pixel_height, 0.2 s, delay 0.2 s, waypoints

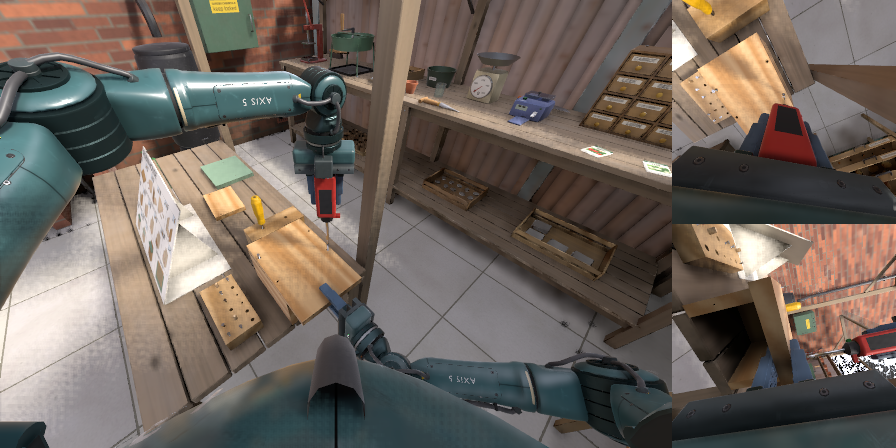R -24 504 293, -63 0 78, 0 -100 0, 18. L -21 323 415, 0 100 0, 100 0 0, 42. Base. Head 0 44. Camera 633, 0 70 72, 100 0 0

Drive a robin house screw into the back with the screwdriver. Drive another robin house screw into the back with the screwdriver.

R325291129500500500482 L325198308500500500490 B500500500
